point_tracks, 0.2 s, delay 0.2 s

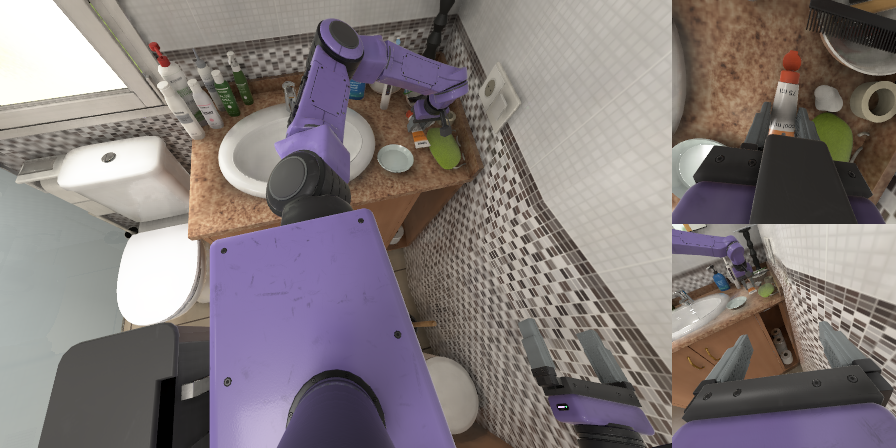R 386 190 388, 15 -73 66, 98 18 -3, 94. L 282 -342 785, -6 7 100, 99 -15 7, 37. Camera 1446, 0 -43 -90
0: (601.6, 424.7, 0.309)
1: (524.6, 326.2, 0.389)
2: (591.1, 339.0, 0.386)
10: (432.4, 105.0, 0.666)
11: (423.3, 124.4, 0.787)
12: (407.8, 126.3, 0.783)

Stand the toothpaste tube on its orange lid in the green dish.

0: (601.6, 425.3, 0.308)
1: (524.5, 326.5, 0.389)
2: (591.2, 339.4, 0.386)
10: (433.3, 84.2, 0.604)
11: (426.2, 115.5, 0.720)
12: (411.1, 119.6, 0.717)
